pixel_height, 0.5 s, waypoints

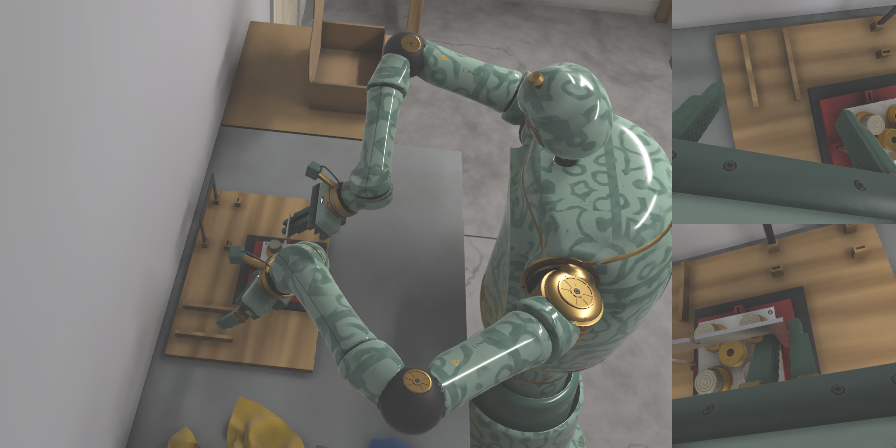R -27 1140 975, -73 68 6, 8 0 100, 11. L -106 1113 777, -51 82 26, 46 0 89, 110. Camera 1234, 4 75 65, 100 -6 0

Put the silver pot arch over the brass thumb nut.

R289228088500500499489 L241298120
